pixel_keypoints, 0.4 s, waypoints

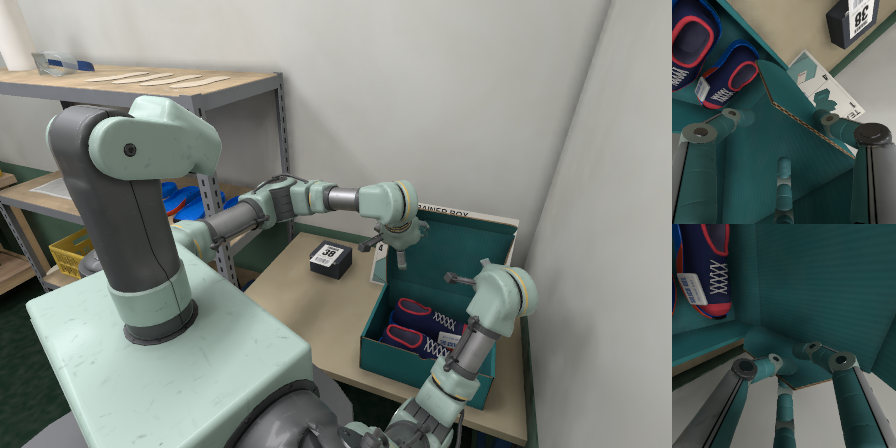R 358 135 801, 33 9 94, 62 -77 -14, 14, tips 0 7 136, 17 10 147, -15 11 146. L 168 55 878, 24 41 88, -81 -42 42, 74, tips 0 45 147, 39 -22 147, -39 -22 147. Base. Camera 800, -1 -86 -51

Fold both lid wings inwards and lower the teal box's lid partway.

R660606495652599495658589496t500505496i500500500m508494496 L559525482546531490583565482t500507499i508495500m492495500 B500500500
